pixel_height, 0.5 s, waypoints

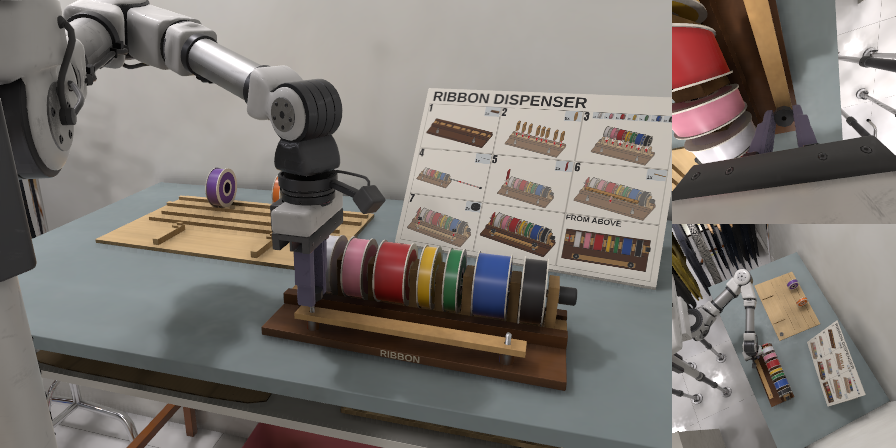R -35 315 644, 0 100 1, -35 1 -94, 26. Base. Camera 383, -1 33 94, 100 2 0

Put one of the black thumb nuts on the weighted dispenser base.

R311298056500500500493 B500500500
